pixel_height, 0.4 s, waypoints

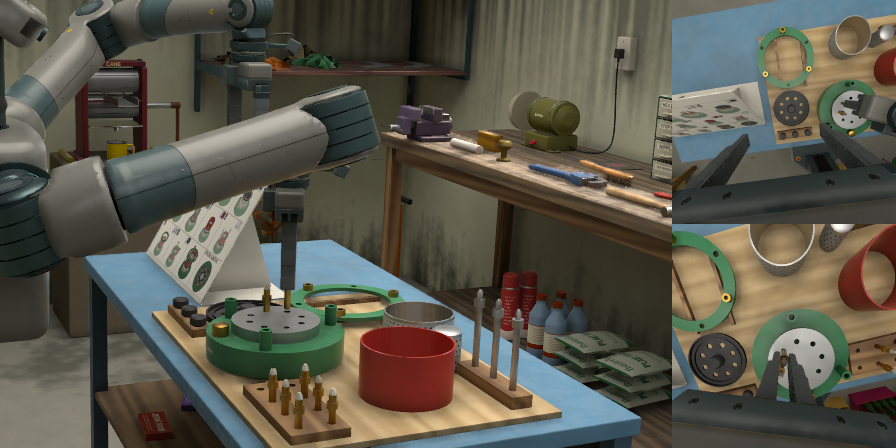R -63 509 1794, 0 100 0, 2 0 -100, 15. L -154 321 2000, 0 100 0, 40 0 -92, 128. Base. Camera 646, 1 22 98, 100 -4 0

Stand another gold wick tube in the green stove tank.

R287280136500500500494 L245150325 B500500500
